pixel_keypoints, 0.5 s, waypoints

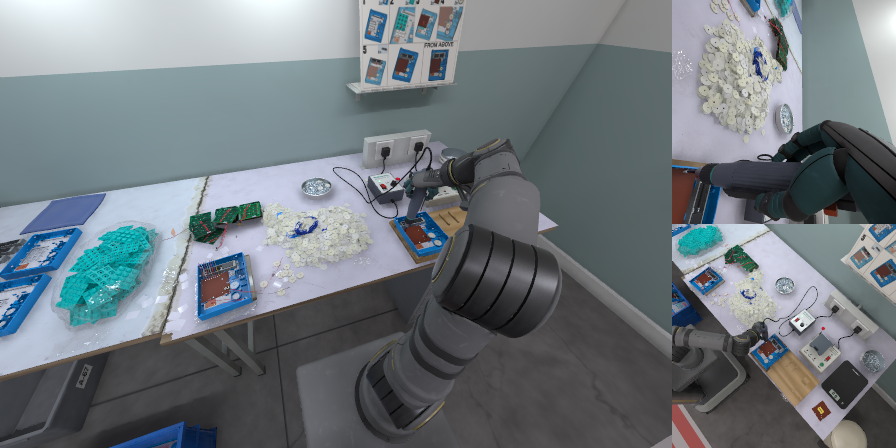R 231 -81 629, 15 33 93, -92 -30 25, 31, tips 13 14 105, 20 58 106, 5 58 106. Base. Head -17 45. Camera 574, 0 -71 -71

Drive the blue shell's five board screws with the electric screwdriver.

R592421498588458502575453496t501515497i498491498m500493498
